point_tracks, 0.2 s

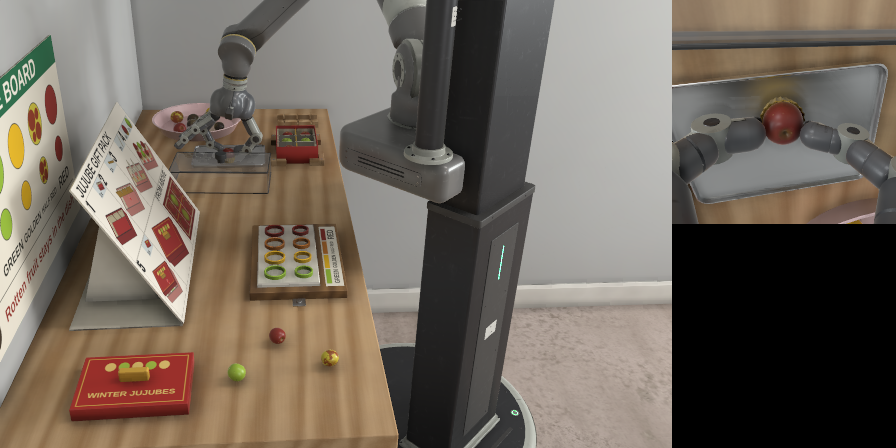R -281 -189 1826, -16 87 47, -99 -15 -6, 25, tips 0 -26 158, 30 122 159, 0 22 160, -30 123 158. Base. Camera 738, 2 -88 -47
0: (231.4, 107.0, 1.770)
1: (235.7, 151.9, 1.828)
2: (218.6, 149.2, 1.825)
3: (0.000, -0.026, 0.158)
4: (0.030, 0.122, 0.159)
5: (0.000, 0.022, 0.160)
6: (-0.030, 0.123, 0.158)
base: (0.000, 0.000, 0.000)

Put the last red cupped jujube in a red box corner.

0: (231.3, 107.1, 1.769)
1: (232.8, 151.6, 1.826)
2: (221.4, 149.7, 1.825)
3: (0.000, -0.022, 0.156)
4: (0.030, 0.114, 0.165)
5: (0.000, 0.015, 0.157)
6: (-0.030, 0.116, 0.165)
